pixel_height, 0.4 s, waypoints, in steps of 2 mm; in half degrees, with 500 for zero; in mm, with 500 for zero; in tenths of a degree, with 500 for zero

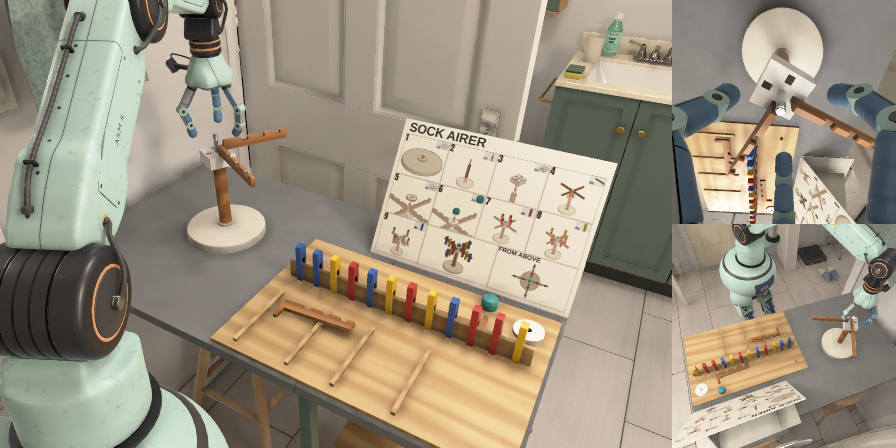R -251 455 1063, 0 100 0, 82 0 57, 83, tips 0 -49 147, 42 24 147, -43 25 147. Base. Camera 1540, 0 55 83, 100 0 0

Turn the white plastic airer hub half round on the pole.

R216140525500501500501t500500500i500500500m501500500 B500500500
